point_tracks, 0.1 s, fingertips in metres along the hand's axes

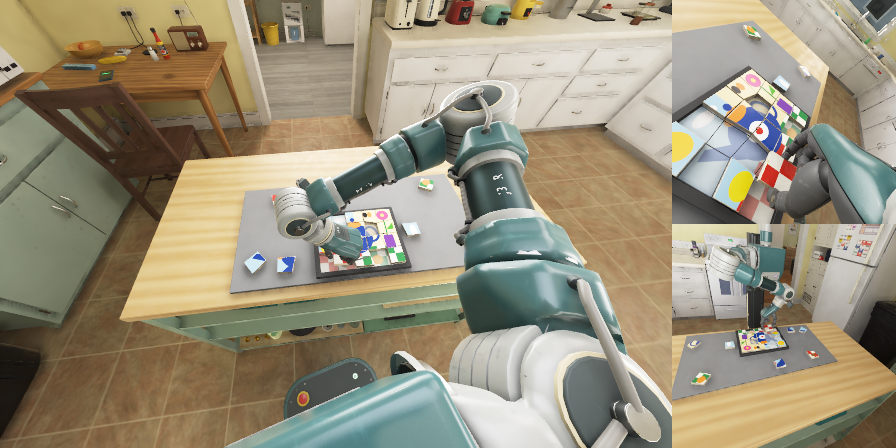R 15 78 579, -7 59 80, 99 -7 13, 26, tips 15 19 124, 15 75 125, 6 45 63, -10 42 56, -22 42 51. Base. Camera 572, 0 -58 -81
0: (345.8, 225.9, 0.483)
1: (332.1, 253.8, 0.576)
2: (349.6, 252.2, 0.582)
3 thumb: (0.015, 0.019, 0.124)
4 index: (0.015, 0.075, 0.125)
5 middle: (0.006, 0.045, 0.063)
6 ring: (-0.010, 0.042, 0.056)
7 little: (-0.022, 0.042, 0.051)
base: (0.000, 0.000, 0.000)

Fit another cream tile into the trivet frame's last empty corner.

0: (331.8, 228.5, 0.481)
1: (322.5, 255.9, 0.574)
2: (334.3, 254.8, 0.579)
3 thumb: (0.015, 0.027, 0.123)
4 index: (0.015, 0.067, 0.124)
6 ring: (-0.011, 0.043, 0.056)
